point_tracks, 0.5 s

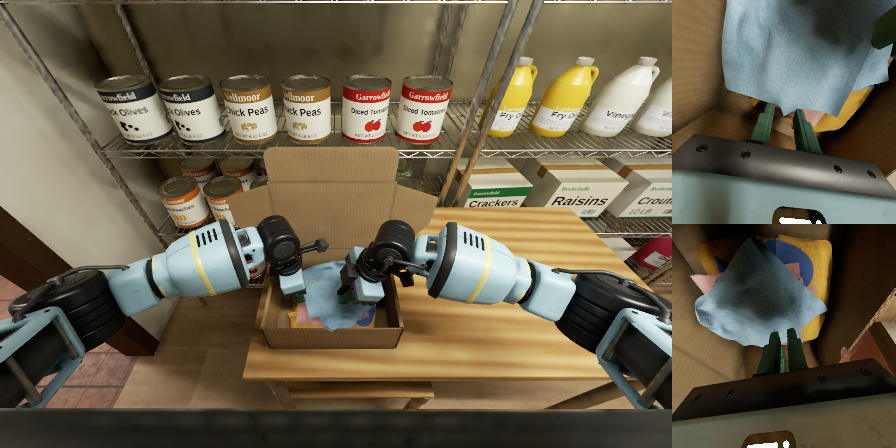R 18 167 603, -41 62 67, 13 76 -63, 11. L -92 173 656, 10 69 71, 25 68 -69, 28. Base. Head 0 44. Camera 1440, 0 -72 -69
0: (368.1, 268.7, 0.523)
1: (341.6, 288.5, 0.613)
2: (343.5, 300.9, 0.593)
10: (287.5, 263.6, 0.570)
11: (300.0, 299.4, 0.639)
12: (297.1, 283.2, 0.672)
base: (0.000, 0.000, 0.000)
head: (0.001, 0.768)

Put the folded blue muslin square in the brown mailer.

0: (368.1, 268.7, 0.522)
1: (341.7, 288.4, 0.613)
2: (343.6, 300.9, 0.593)
10: (287.7, 265.3, 0.574)
11: (300.2, 300.6, 0.643)
12: (297.3, 284.5, 0.676)
head: (0.001, 0.767)
